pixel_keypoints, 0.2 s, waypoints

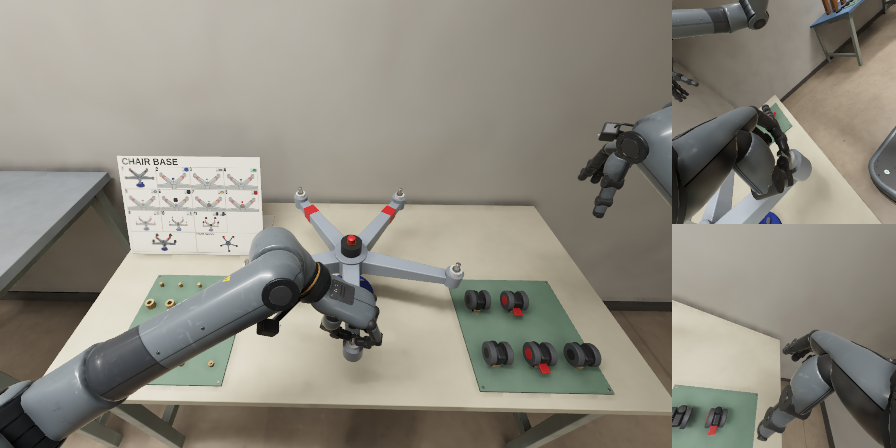R 492 -61 572, 1 73 68, 42 -62 66, 96, tips 17 -13 122, 29 106 123, 6 107 125, -18 107 121. L 35 203 529, 11 74 66, -99 -1 17, 0, tips 16 -33 107, 24 -53 109, 6 -45 64, -14 -43 57. Base. Head -10 43. Camera 716, 0 -73 -68

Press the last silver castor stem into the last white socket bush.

R798363498 L514608491512667494526668492t502492497i499508495m500500500r500500500 B500500500
